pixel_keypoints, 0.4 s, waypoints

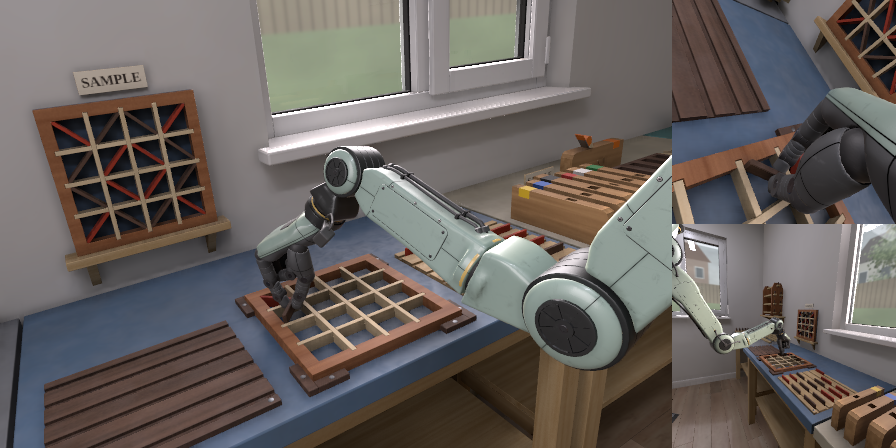R -77 127 813, 8 90 43, -92 -10 37, 0, tips 19 45 148, 22 66 150, 8 54 76, -14 51 67. Base. Camera 449, -9 -93 -37

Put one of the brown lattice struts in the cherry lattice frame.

R449526522461623511451620511t502511496i502487495m500500501r500499500 B500500500
